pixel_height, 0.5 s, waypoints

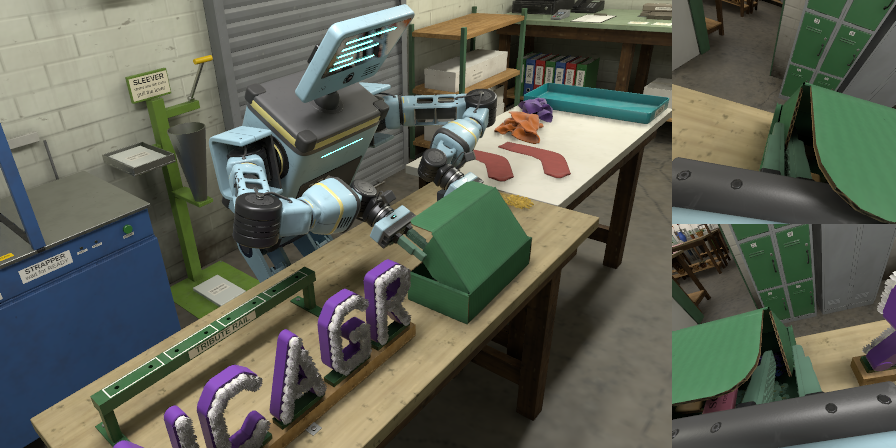R 155 683 1106, 68 43 -59, -66 2 -75, 22. L 363 696 1312, 68 43 -59, -64 -4 -77, 2. Base. Camera 829, -4 47 88, 100 7 0

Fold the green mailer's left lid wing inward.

R402232211510481520478 L492211131501500501498 B500500500
